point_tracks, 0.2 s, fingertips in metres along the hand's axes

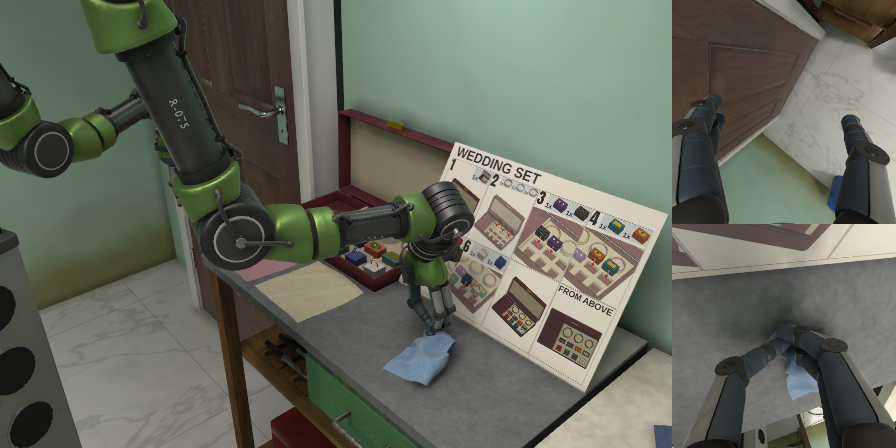R 173 182 1115, 19 94 29, 59 13 -80, 0, tips 0 -3 142, 12 1 145, -12 1 145. L -340 -115 1524, 27 57 78, -43 79 -43, 126, tips 0 75 145, 12 -74 147, -12 -74 147. Camera 1514, -4 -88 -47
0: (422.3, 263.1, 1.080)
1: (428.2, 323.7, 1.123)
2: (436.2, 326.6, 1.107)
3 thumb: (0.000, -0.003, 0.142)
4 index: (0.012, 0.001, 0.145)
5 middle: (-0.012, 0.001, 0.145)
10: (172.0, 143.0, 1.431)
11: (179.4, 199.3, 1.492)
12: (210.8, 153.6, 1.556)
13 thumb: (0.000, 0.075, 0.145)
14 index: (0.012, -0.074, 0.147)
15 middle: (-0.012, -0.074, 0.147)

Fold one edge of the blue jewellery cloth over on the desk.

0: (420.9, 254.5, 1.066)
1: (422.5, 314.5, 1.117)
2: (436.8, 319.9, 1.089)
3 thumb: (0.000, -0.018, 0.145)
4 index: (0.012, 0.016, 0.147)
5 middle: (-0.012, 0.017, 0.147)
10: (171.9, 143.0, 1.431)
11: (179.3, 199.3, 1.492)
12: (210.7, 153.5, 1.555)
